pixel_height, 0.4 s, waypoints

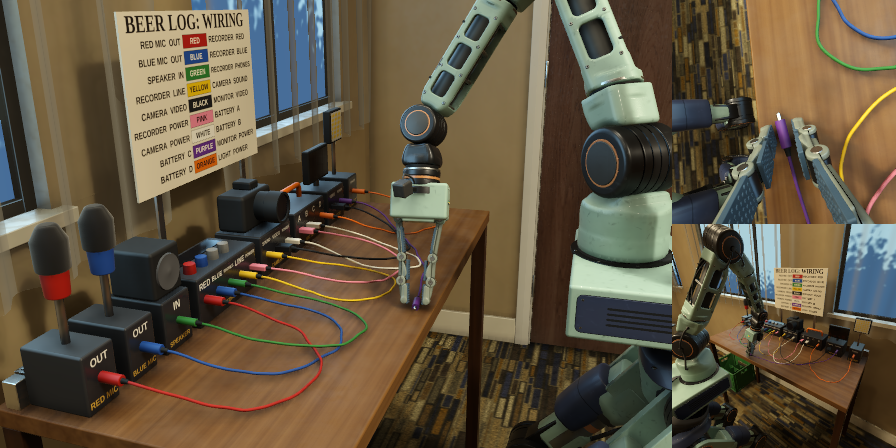R 121 454 1044, -8 94 -34, -97 0 23, 22. Base. Camera 480, -1 30 95, 100 3 0

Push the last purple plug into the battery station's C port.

R415290026500500500478
